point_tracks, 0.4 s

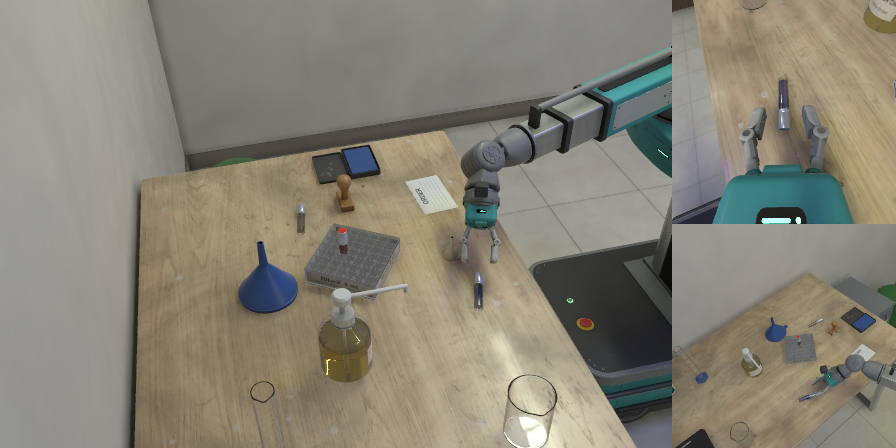R 267 61 1322, -10 94 -32, -99 -5 15, 40. Camera 958, -6 -77 -63
0: (480.4, 196.1, 1.361)
1: (494.9, 256.9, 1.318)
2: (461.9, 255.1, 1.327)

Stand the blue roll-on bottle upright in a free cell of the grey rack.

0: (479.5, 206.8, 1.378)
1: (493.9, 266.8, 1.333)
2: (461.2, 264.9, 1.342)
